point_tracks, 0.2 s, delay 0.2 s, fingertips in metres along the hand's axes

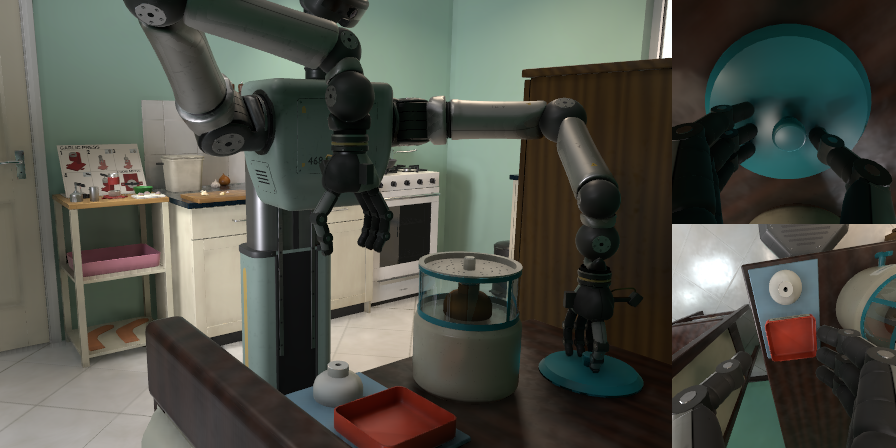R 22 30 941, 0 98 18, 85 -9 52, 64, tips 0 -42 145, 23 40 146, 0 40 146, -23 40 146. L 498 261 1136, 0 98 18, -4 18 -98, 51, tips 0 35 146, 23 -37 146, 0 -34 147, -23 -37 146. Base. Camera 1252, 0 -98 -18
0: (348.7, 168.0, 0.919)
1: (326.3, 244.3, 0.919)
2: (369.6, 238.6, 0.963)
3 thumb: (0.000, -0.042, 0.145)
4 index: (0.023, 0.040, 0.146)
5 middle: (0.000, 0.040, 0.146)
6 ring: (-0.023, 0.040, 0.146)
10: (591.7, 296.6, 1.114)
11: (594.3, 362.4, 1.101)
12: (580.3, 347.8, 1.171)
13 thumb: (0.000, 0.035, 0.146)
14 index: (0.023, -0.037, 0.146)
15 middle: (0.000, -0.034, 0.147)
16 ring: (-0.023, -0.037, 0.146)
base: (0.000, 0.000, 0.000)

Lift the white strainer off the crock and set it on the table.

0: (348.8, 168.0, 0.919)
1: (326.3, 244.3, 0.919)
2: (369.8, 238.6, 0.963)
4 index: (0.023, 0.041, 0.146)
5 middle: (0.000, 0.041, 0.146)
6 ring: (-0.023, 0.041, 0.146)
10: (590.0, 268.2, 1.103)
11: (592.3, 334.1, 1.091)
12: (578.7, 321.4, 1.159)
13 thumb: (0.000, 0.034, 0.146)
15 middle: (0.000, -0.032, 0.146)
16 ring: (-0.023, -0.036, 0.146)
